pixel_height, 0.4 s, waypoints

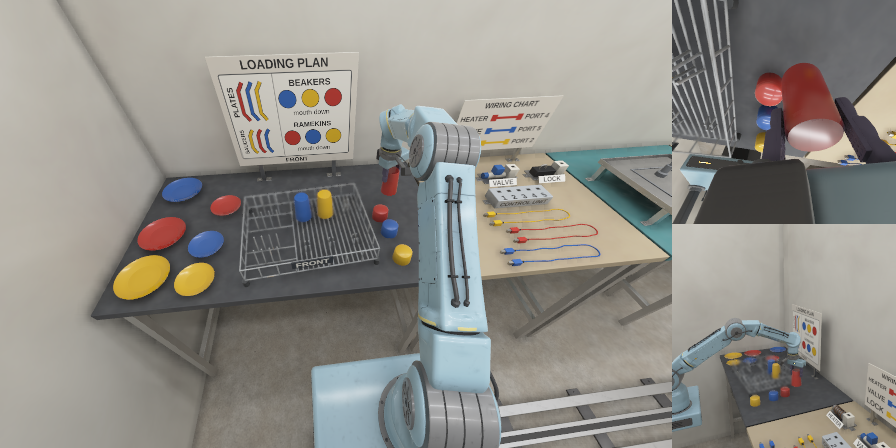R 171 537 711, 1 100 -1, 80 0 60, 50. Base. Camera 679, 0 73 68, 100 0 0

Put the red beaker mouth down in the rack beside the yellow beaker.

R344179175499465500490 B500500500
